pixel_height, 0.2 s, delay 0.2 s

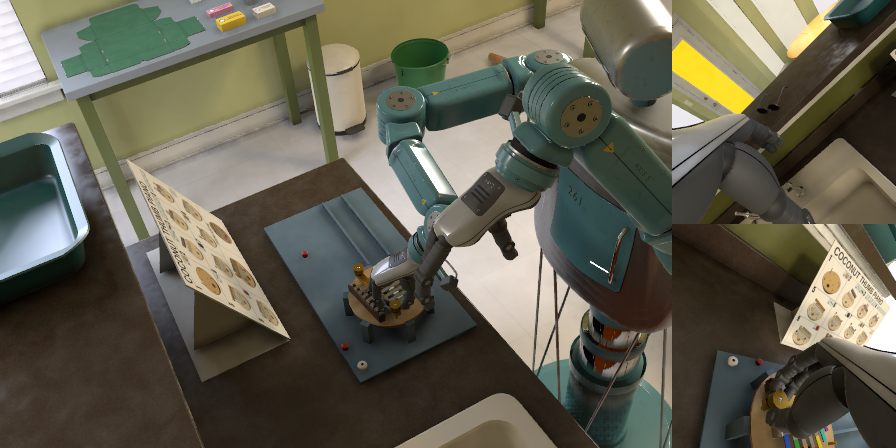R -19 1026 859, 0 100 0, -99 0 16, 17, tips 12 30 124, 25 61 125, 5 62 125. L 74 612 552, 0 100 0, 89 0 45, 96, tips 15 12 123, 21 -106 124, 4 -106 125. Base. Camera 1137, -9 68 73, 99 13 0

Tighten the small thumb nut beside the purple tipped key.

R395304110500500500510t502497500i499506500m501506500 L466271525 B500500500
